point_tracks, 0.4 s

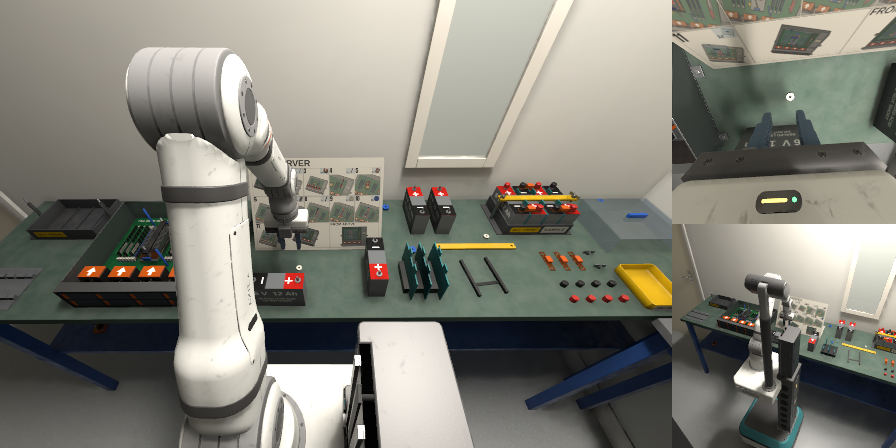R -130 59 805, 0 70 71, 100 0 0, 34. Base. Head -90 46. Camera 737, 0 -70 -72
0: (284.8, 213.5, 0.720)
1: (280.5, 243.6, 0.805)
2: (299.4, 243.6, 0.805)
base: (0.000, 0.000, 0.000)
head: (-1.569, 0.800)

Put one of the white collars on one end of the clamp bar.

0: (292.7, 231.5, 0.765)
1: (288.1, 258.2, 0.851)
2: (305.9, 258.2, 0.851)
